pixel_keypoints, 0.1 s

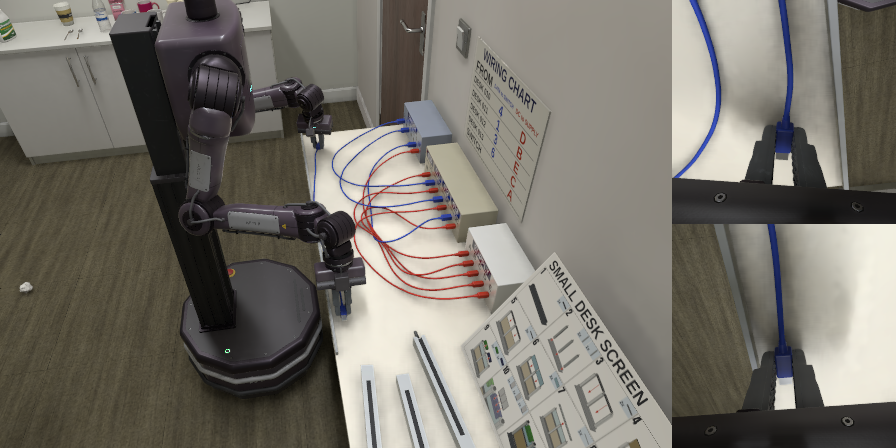R 16 198 1180, 8 90 44, 99 -12 7, 14. L -60 -273 1729, 9 56 82, -98 -9 17, 14. Base. Camera 1699, -4 -76 -65

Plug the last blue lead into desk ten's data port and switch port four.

R503536492504604492512602492 L478329485480369486486369487 B500500500
